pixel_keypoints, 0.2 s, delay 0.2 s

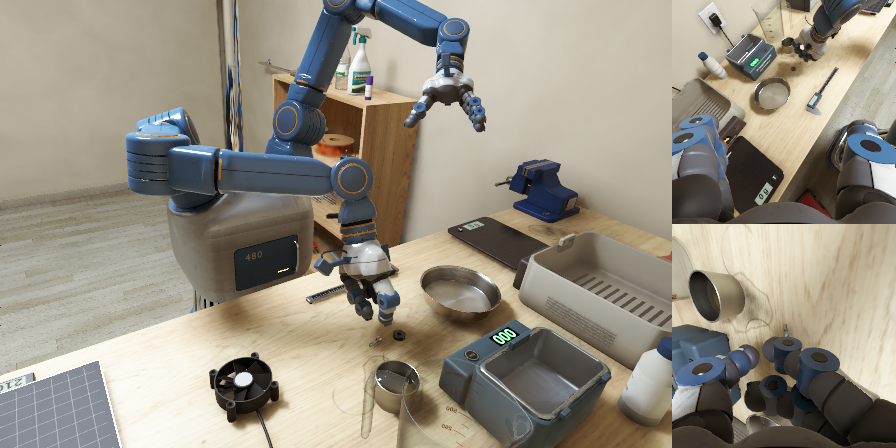R 61 142 696, 18 98 5, -47 4 88, 0, tips 0 -35 116, 16 -8 108, -15 -19 88. L 231 -221 881, -17 92 -35, -95 -6 29, 115, tips 0 72 116, 15 -71 117, -15 -71 117. Camera 495, 6 -89 -46

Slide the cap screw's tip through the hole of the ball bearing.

R535512510541620500538617503t500500500i500500500m500500500 L611276500
